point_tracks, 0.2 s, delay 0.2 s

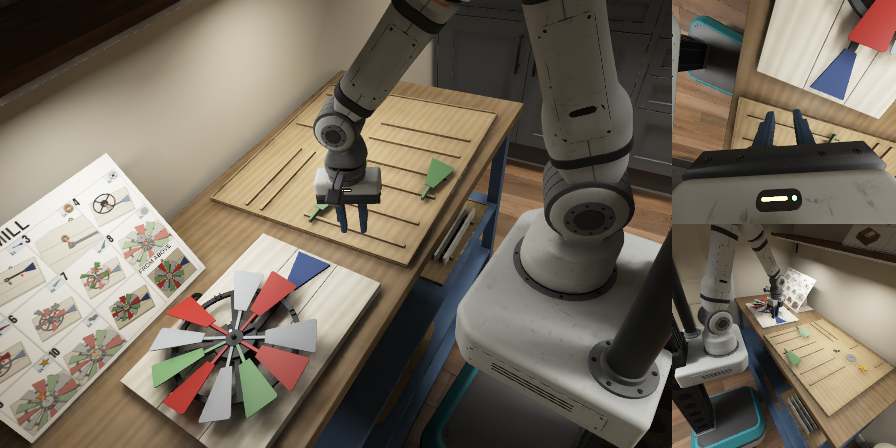R 33 2 893, 12 71 69, -98 0 17, 26. Base. Camera 744, -13 -70 -70
0: (346.0, 173.9, 0.810)
1: (365.0, 224.0, 0.889)
2: (340.8, 224.0, 0.897)
base: (0.000, 0.000, 0.000)

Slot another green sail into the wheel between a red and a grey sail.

0: (383.3, 142.5, 0.858)
1: (397.9, 193.8, 0.935)
2: (375.1, 191.0, 0.949)
